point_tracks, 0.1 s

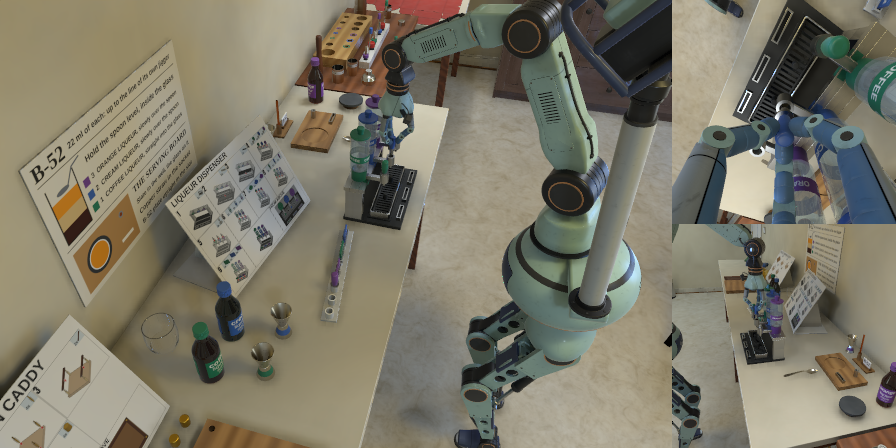R 160 -240 1557, -1 74 68, -96 -19 19, 11, tips 0 -13 146, 12 7 146, -12 7 146. Base. Camera 1094, 0 -73 -68
0: (395.5, 99.4, 1.476)
1: (397.4, 138.2, 1.554)
2: (386.5, 136.5, 1.560)
3: (0.000, -0.013, 0.146)
4: (0.012, 0.007, 0.146)
5: (-0.012, 0.007, 0.146)
base: (0.000, 0.000, 0.000)

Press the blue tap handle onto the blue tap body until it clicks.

0: (395.3, 102.1, 1.481)
1: (397.0, 140.7, 1.560)
2: (386.5, 139.0, 1.565)
3: (0.000, 0.007, 0.134)
4: (-0.014, -0.008, 0.125)
5: (0.015, -0.008, 0.126)
